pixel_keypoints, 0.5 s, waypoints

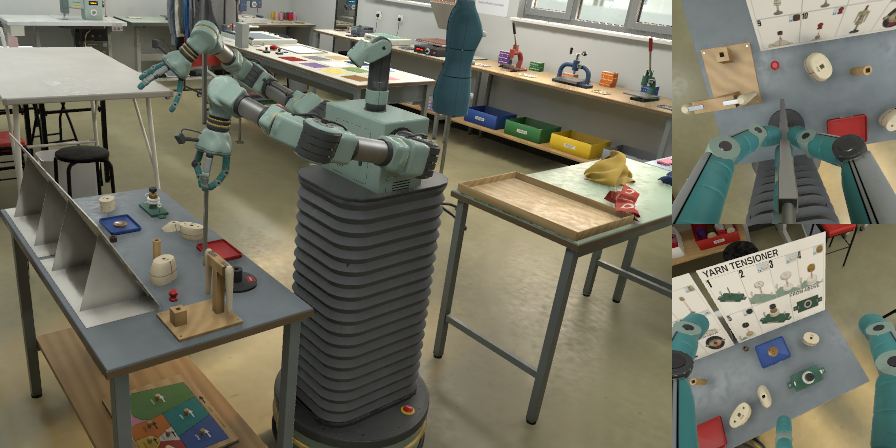R -577 -421 2030, -72 69 11, 12 -4 99, 142, tips 0 -82 147, 71 41 147, -71 41 147. L -333 -102 1661, -25 91 33, -83 -37 42, 7, tips 0 12 146, 10 -6 146, -10 -5 146. Base. Camera 882, 8 -92 -38

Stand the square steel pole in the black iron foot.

R343259500t500500500i500500500m500500500 L411375537401436537406441539t500489494i487509492m512506493 B500500500
